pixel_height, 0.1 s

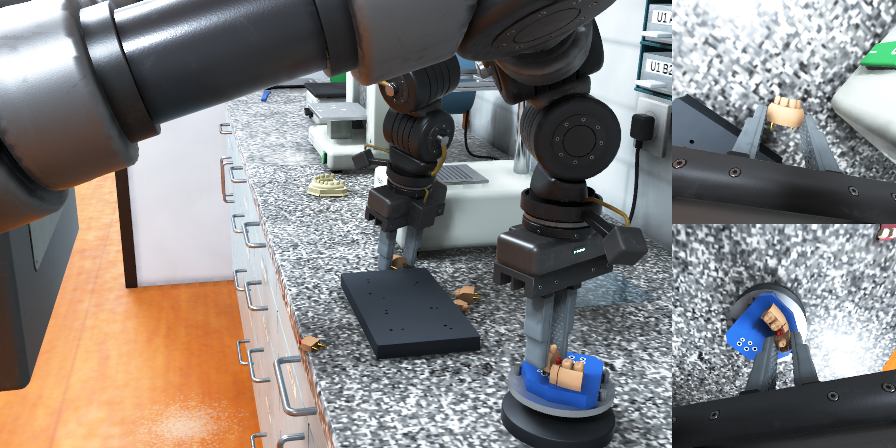R 199 344 652, 0 100 0, -82 0 -57, 16. L 90 412 1058, -10 98 19, 80 -4 60, 38. Camera 429, 0 32 95, 100 0 0

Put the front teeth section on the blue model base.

R546349084500500500484 L396259017500500500463
